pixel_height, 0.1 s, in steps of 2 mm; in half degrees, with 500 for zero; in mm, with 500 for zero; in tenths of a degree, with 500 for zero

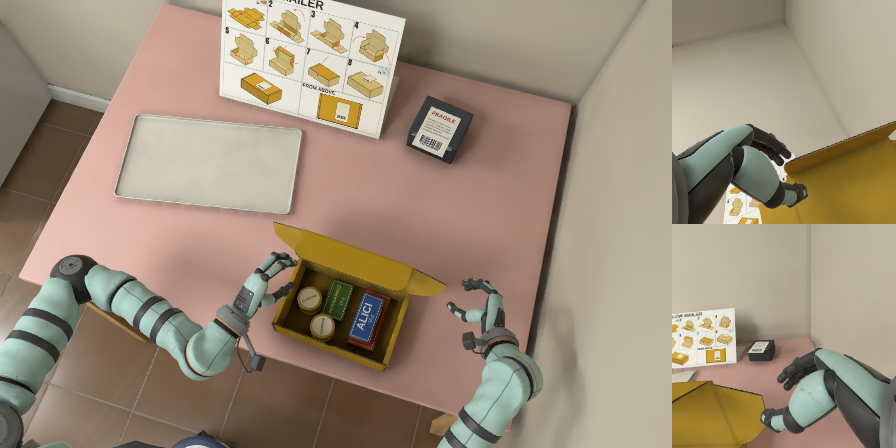R 226 1077 300, -59 64 49, 64 0 77, 36, tips 13 15 104, 17 64 105, 3 63 105. L -87 1050 332, 69 51 51, -8 76 -65, 36, tips 13 -16 105, 18 -64 106, 3 -64 105. Base. Camera 2080, 0 93 38, 100 0 0

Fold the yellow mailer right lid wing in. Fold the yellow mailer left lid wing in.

R460295501500500500501t500500501i500499500m500499500 L278269514483500498501t500500500m500500500 B500500500
